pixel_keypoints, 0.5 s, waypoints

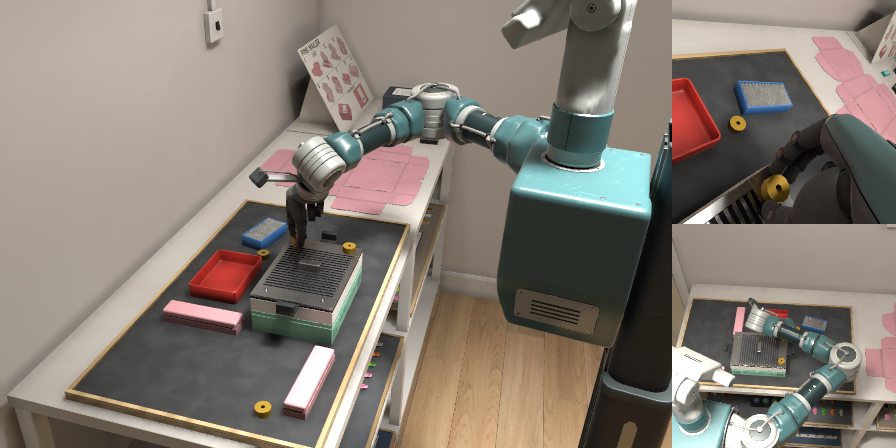R -74 21 1278, -3 88 48, -23 -47 85, 23, tips 15 27 124, 23 64 125, 7 64 126, -10 40 66, -22 39 59. Base. Camera 743, 2 -88 -48

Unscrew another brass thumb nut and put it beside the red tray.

R461433501463519507461511494t501518495i500491498m499491497r500500497l501500497 B500500500
